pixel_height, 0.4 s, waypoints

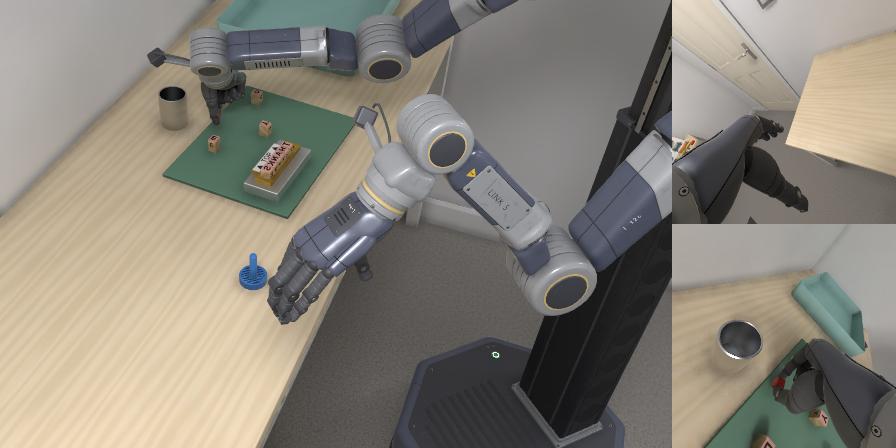R -172 947 1329, 0 100 0, 9 0 100, 2, tips 15 33 124, 16 57 125, 6 44 70, -10 40 61, -21 39 56. L 32 713 659, 0 100 0, 90 0 44, 96, tips 15 12 123, 21 -106 124, 4 -106 125, -13 -107 122, -28 -104 102. Base. Camera 985, 5 68 73, 100 -7 0

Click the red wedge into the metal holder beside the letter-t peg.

R229100082500473500498t501513496i502487495m500500496r500500497l500500497 L321285271500500500500 B500500500
